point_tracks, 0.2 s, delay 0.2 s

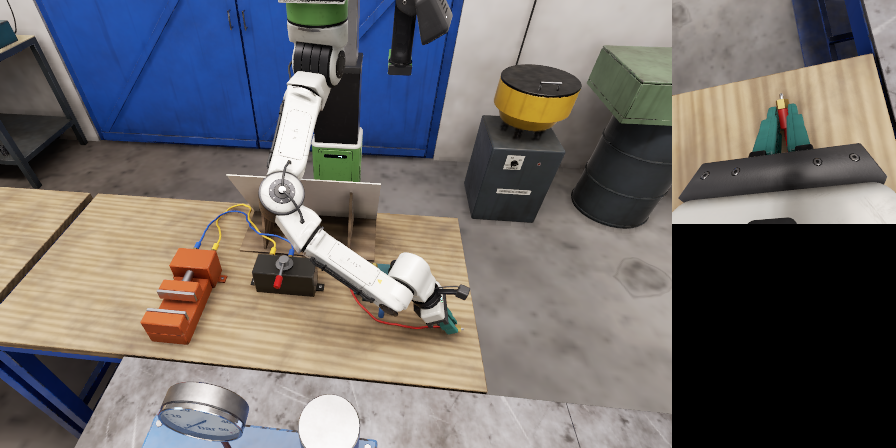R 289 256 991, 56 65 50, -13 67 -73, 14. Base. Camera 900, -1 -73 -68
0: (428.4, 297.9, 0.931)
1: (449.0, 318.8, 1.004)
2: (450.1, 330.2, 0.979)
base: (0.000, 0.000, 0.000)

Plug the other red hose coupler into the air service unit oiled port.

0: (425.7, 281.0, 0.901)
1: (443.1, 312.6, 0.962)
2: (442.1, 319.0, 0.948)
